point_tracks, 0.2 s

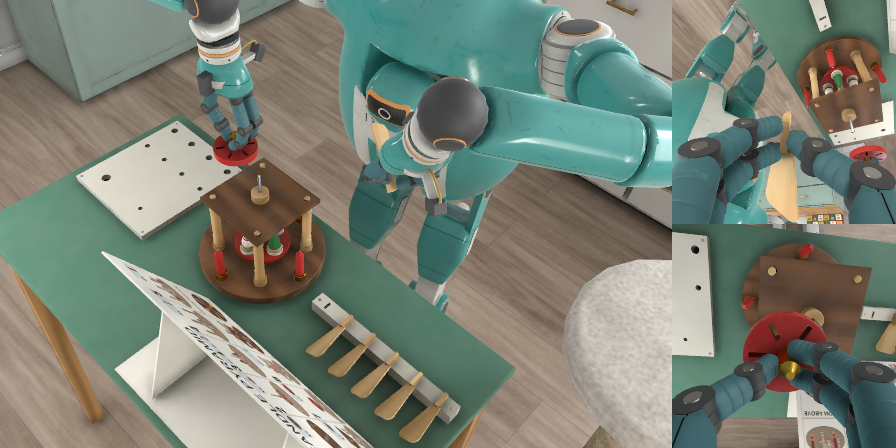R -163 -139 1073, 1 70 72, 81 42 -41, 5, tips 0 -11 145, 12 11 146, -12 11 146. L 78 -65 919, -17 20 96, -96 18 -21, 1, tips 0 10 145, 12 -8 146, -12 -8 147. Base. Camera 976, 4 -66 -75
0: (222.1, 69.2, 0.987)
1: (226.0, 131.8, 1.079)
2: (237.7, 137.5, 1.068)
3: (0.000, -0.011, 0.145)
4: (0.012, 0.011, 0.146)
5: (-0.012, 0.011, 0.146)
10: (418.8, 147.6, 0.803)
11: (385.6, 176.3, 0.916)
12: (400.4, 173.7, 0.921)
13: (0.000, 0.010, 0.145)
14: (0.012, -0.008, 0.146)
15: (-0.012, -0.008, 0.147)
base: (0.000, 0.000, 0.000)

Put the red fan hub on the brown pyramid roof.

0: (242.0, 80.8, 0.984)
1: (245.7, 143.2, 1.074)
2: (255.3, 147.9, 1.066)
3: (0.000, -0.002, 0.141)
4: (0.012, 0.004, 0.143)
5: (-0.012, 0.004, 0.143)
10: (419.1, 147.1, 0.803)
11: (386.3, 175.8, 0.916)
12: (400.2, 173.4, 0.921)
13: (0.000, -0.001, 0.141)
14: (0.012, -0.001, 0.143)
15: (-0.012, 0.002, 0.142)
